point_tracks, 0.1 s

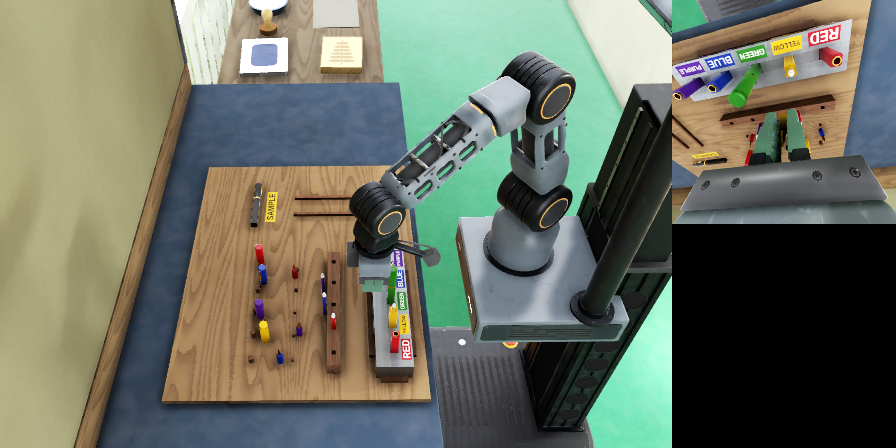R 67 106 1163, 0 68 73, -3 73 -68, 11. Base. Camera 1088, -1 -68 -73
0: (374.4, 236.7, 1.076)
1: (371.2, 273.6, 1.174)
2: (371.4, 287.0, 1.153)
base: (0.000, 0.000, 0.000)

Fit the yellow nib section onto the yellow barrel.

0: (394.1, 244.0, 1.067)
1: (389.6, 281.2, 1.164)
2: (390.8, 293.5, 1.145)
